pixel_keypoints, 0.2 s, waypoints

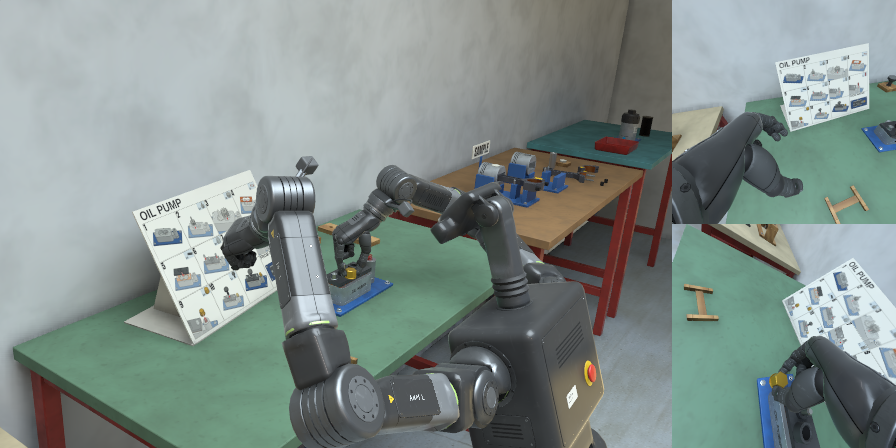R 31 105 1528, -5 94 32, -95 6 -32, 9, tips 15 29 124, 16 60 125, 7 45 63, -10 42 57, -22 41 51. L -126 67 1166, 18 68 71, 90 18 -40, 70, tips 15 -4 125, 24 -89 126, 6 -89 126, -10 -40 66, -22 -39 60. Base. Camera 714, 5 -94 -33

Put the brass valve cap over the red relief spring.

R520481518521554517513555517t502518495i503483494m500499501r500500500l501499500 L408485500450565499404548501t500501500i500500500m500500500r500500500l501499500 B500500500
